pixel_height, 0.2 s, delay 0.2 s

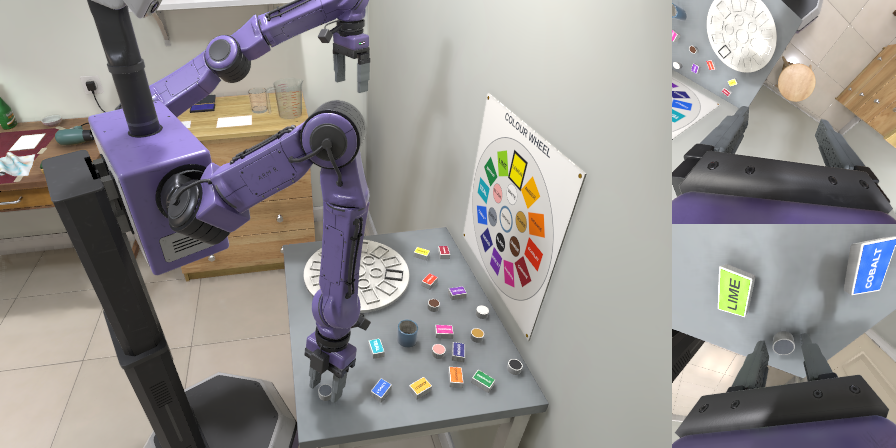R -44 837 568, -13 98 -17, 80 0 -60, 46. L 29 397 1187, 0 100 0, -55 0 84, 94. Base. Camera 864, -2 59 81, 100 3 0

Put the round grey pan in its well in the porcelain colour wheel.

R325387023500500500480 L350081468 B500500500
